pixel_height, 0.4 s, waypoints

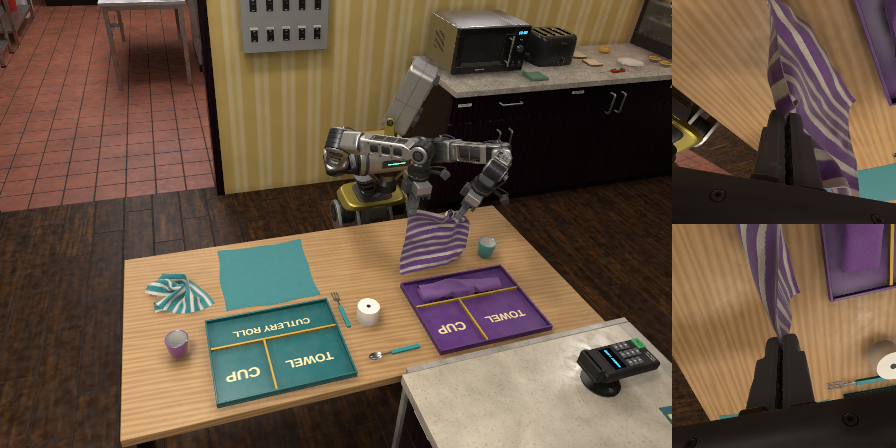R 283 930 1381, -1 100 0, 30 0 -95, 2. L 452 976 1432, -33 93 17, -47 0 -89, 2. Base. Camera 1178, 2 58 81, 100 -4 0

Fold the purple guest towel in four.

R407206238500500500501 L454212191500501500501 B500500500
